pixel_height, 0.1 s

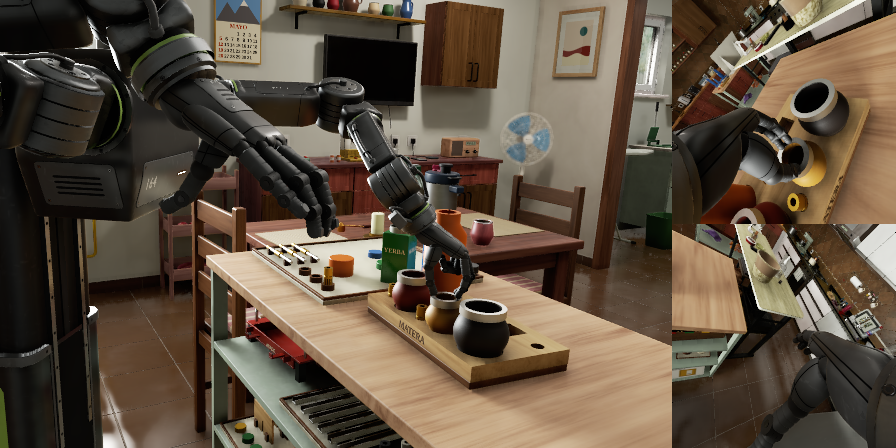R -69 106 462, 0 100 0, 96 0 -30, 81, tips 12 -30 90, 18 109 91, 3 108 93, -11 107 92, -25 101 75. L 199 317 954, 1 100 -1, -100 1 9, 27, tips 12 -20 105, 20 -60 106, 6 -60 105, -8 -34 55, -18 -33 50. Base. Camera 426, 1 21 98, 100 -4 0

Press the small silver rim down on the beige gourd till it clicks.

R248226319500500500500t500499499i500501498m500502498r500504496l499503496 L444298092501500501508t501505501i501498500m500497501r500500500l500500500 B500500500
